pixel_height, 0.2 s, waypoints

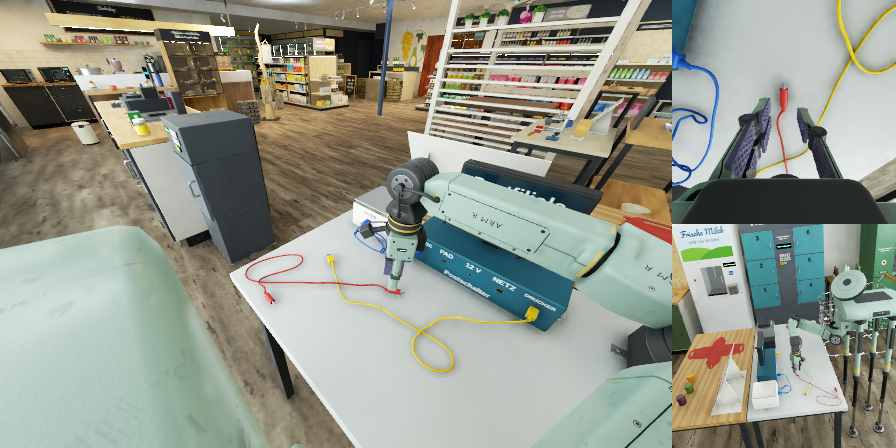R 135 419 374, 0 100 0, -20 0 -98, 34. Base. Camera 476, 0 58 82, 100 0 0

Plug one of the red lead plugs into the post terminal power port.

R392279046499500500493
